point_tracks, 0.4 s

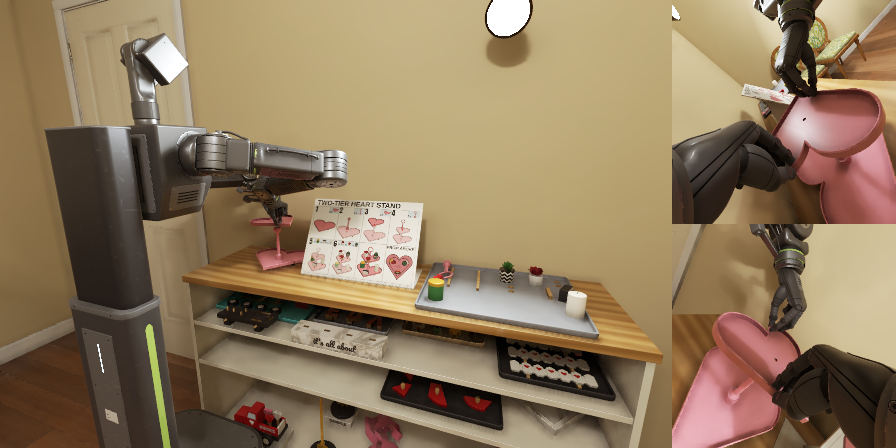R -228 -4 1310, 7 91 40, 14 -41 90, 0, tips 13 34 103, 20 43 105, 5 43 104, -9 36 47, -18 35 42. L -273 -36 1449, 17 97 17, -86 7 50, 0, tips 13 -35 104, 20 -45 106, 6 -44 104, -9 -36 47, -18 -35 43. Base. Camera 463, -2 -98 -22
0: (271.6, 192.4, 1.262)
1: (275.3, 222.9, 1.301)
2: (276.9, 220.9, 1.319)
3: (0.013, 0.034, 0.103)
4: (0.020, 0.043, 0.105)
5: (0.005, 0.043, 0.104)
6: (-0.009, 0.036, 0.047)
7: (-0.018, 0.035, 0.042)
10: (265.4, 186.8, 1.429)
11: (269.4, 214.7, 1.454)
12: (273.0, 214.4, 1.444)
13: (0.013, -0.035, 0.104)
14: (0.020, -0.045, 0.106)
15: (0.006, -0.044, 0.104)
16: (-0.009, -0.036, 0.047)
17: (-0.018, -0.035, 0.043)
base: (0.000, 0.000, 0.000)

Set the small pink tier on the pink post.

0: (272.0, 195.1, 1.265)
1: (275.4, 225.4, 1.304)
2: (277.0, 223.3, 1.322)
3: (0.017, 0.065, 0.084)
4: (0.015, 0.026, 0.096)
5: (0.004, 0.026, 0.092)
6: (-0.009, 0.036, 0.046)
10: (265.7, 189.2, 1.431)
11: (269.6, 216.9, 1.457)
12: (273.2, 216.6, 1.447)
13: (0.018, -0.071, 0.081)
14: (0.015, -0.027, 0.097)
15: (0.003, -0.026, 0.092)
